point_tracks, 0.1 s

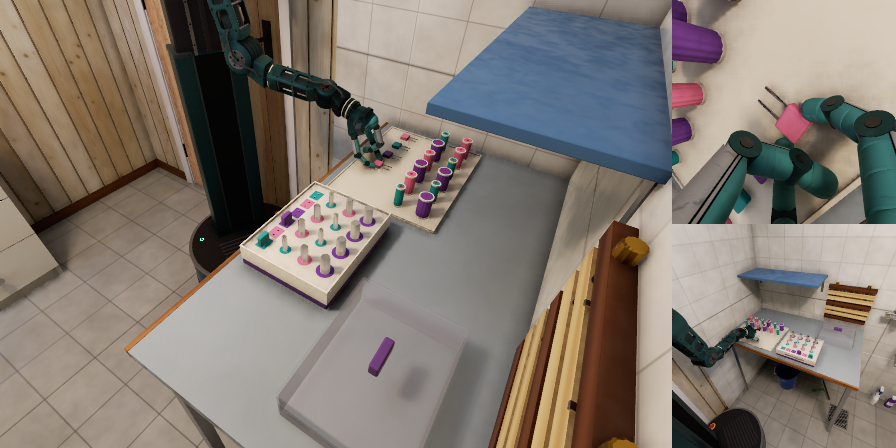R 127 -193 1083, 45 82 35, -71 10 70, 37, tips 0 30 106, 22 12 153, -22 13 153. Base. Camera 1468, 4 -73 -68
0: (360.4, 121.2, 1.042)
1: (385.4, 156.0, 1.063)
2: (370.3, 160.3, 1.103)
3: (0.000, 0.030, 0.106)
4: (0.022, 0.012, 0.153)
5: (-0.022, 0.013, 0.153)
base: (0.000, 0.000, 0.000)

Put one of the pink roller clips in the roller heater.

0: (360.4, 121.1, 1.042)
1: (382.9, 156.7, 1.069)
2: (372.5, 159.6, 1.097)
4: (0.010, 0.005, 0.149)
5: (-0.011, 0.006, 0.150)
